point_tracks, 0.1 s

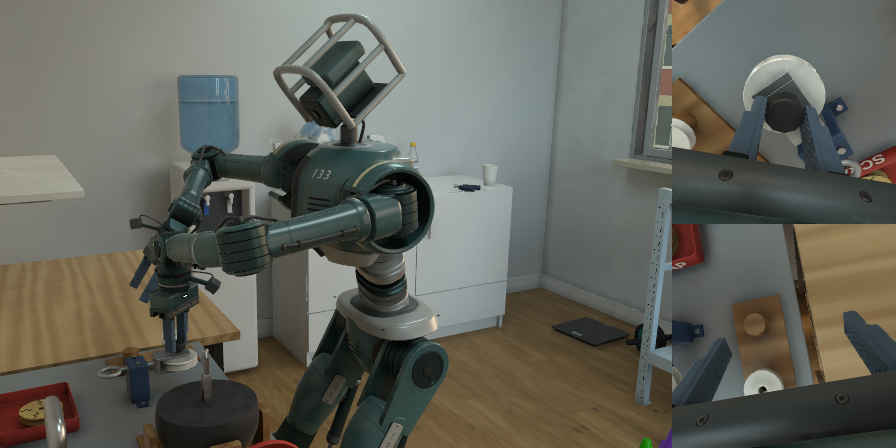R -456 153 1605, -49 87 -5, -45 -21 87, 104. L -335 250 1444, -2 98 22, -37 20 -91, 32. Base. Camera 679, 1 -97 -23
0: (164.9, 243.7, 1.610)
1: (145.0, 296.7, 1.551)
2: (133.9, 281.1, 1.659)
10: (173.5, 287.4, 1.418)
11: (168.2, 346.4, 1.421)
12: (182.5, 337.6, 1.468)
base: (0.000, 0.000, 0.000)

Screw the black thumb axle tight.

0: (165.0, 243.7, 1.610)
1: (145.1, 296.7, 1.551)
2: (133.9, 281.1, 1.659)
10: (174.5, 287.7, 1.419)
11: (174.7, 348.7, 1.412)
12: (178.7, 336.6, 1.477)
